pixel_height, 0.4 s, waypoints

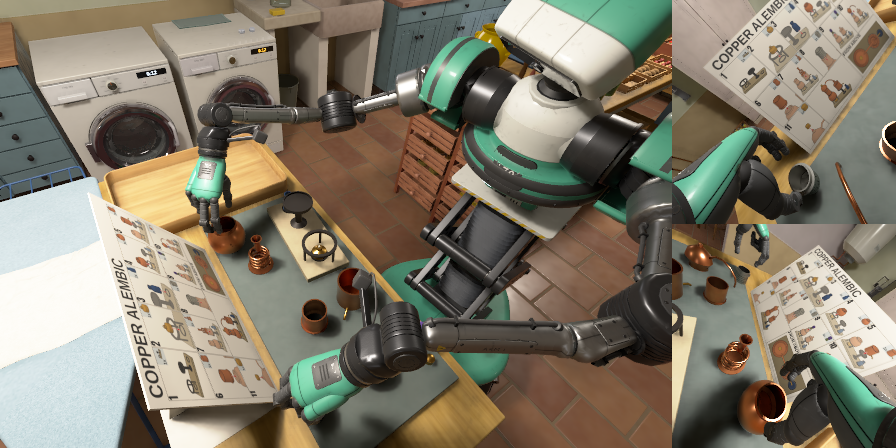R -235 584 559, 1 100 1, -15 1 -99, 67, tips 15 6 124, 24 88 125, 6 88 125, -10 41 66, -21 39 60. L -5 587 179, 0 100 1, 98 -1 22, 54, tips 15 -12 125, 24 -81 125, 6 -81 125, -10 -40 66, -21 -39 59. Camera 694, 4 73 68, 100 -5 0

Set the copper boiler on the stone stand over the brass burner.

R221216105500499501499t500500500i500500500m500500500r500501499l500500500 L312395088500502501501t500500500i500500500m500499500r500500501l500500500
